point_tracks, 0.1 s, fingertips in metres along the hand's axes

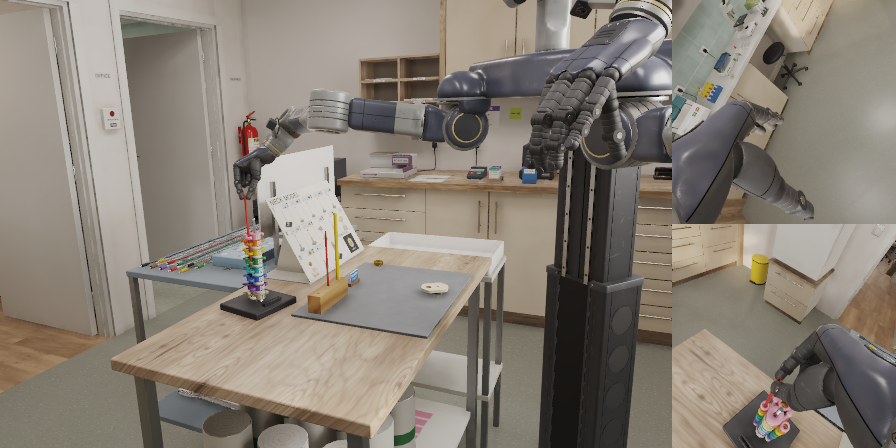R -243 -78 1434, -6 99 -14, -98 -4 18, 0, tips 16 38 125, 16 55 126, 7 44 67, -10 41 59, -22 40 54. L 260 -75 575, 4 97 23, 92 -12 38, 96, tips 15 12 123, 21 -106 124, 4 -106 125, -13 -107 122, -28 -104 102. Base. Camera 565, -4 -97 -23
0: (248.1, 150.4, 1.451)
1: (247.8, 193.9, 1.433)
2: (240.7, 193.7, 1.436)
3 thumb: (0.016, 0.038, 0.125)
4 index: (0.016, 0.055, 0.126)
5 middle: (0.007, 0.044, 0.067)
6 ring: (-0.010, 0.041, 0.059)
7 little: (-0.022, 0.040, 0.054)
10: (585.1, 35.4, 0.548)
11: (616.1, 149.1, 0.597)
12: (535.8, 157.2, 0.553)
13 thumb: (0.015, 0.012, 0.123)
14 index: (0.021, -0.106, 0.124)
15 middle: (0.004, -0.106, 0.125)
16 ring: (-0.013, -0.107, 0.122)
17 little: (-0.028, -0.104, 0.102)
base: (0.000, 0.000, 0.000)

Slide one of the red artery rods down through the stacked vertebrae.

0: (249.3, 162.5, 1.459)
1: (249.0, 206.0, 1.441)
2: (242.0, 205.8, 1.445)
3 thumb: (0.017, 0.045, 0.123)
4 index: (0.017, 0.049, 0.124)
5 middle: (0.007, 0.044, 0.066)
6 ring: (-0.011, 0.042, 0.058)
7 little: (-0.021, 0.040, 0.054)
10: (585.6, 35.2, 0.548)
11: (616.4, 149.0, 0.597)
12: (536.1, 157.0, 0.553)
